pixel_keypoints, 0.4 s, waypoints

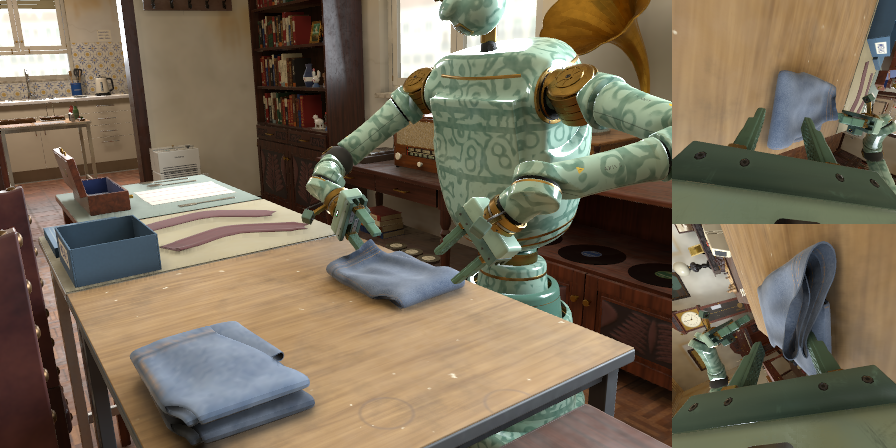R 74 40 1262, 47 64 -61, -20 75 63, 58. L 204 70 1050, -53 60 59, -41 -80 44, 51. Base. Camera 443, -4 -96 -27

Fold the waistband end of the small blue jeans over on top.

R507476499 L659496500 B500500500
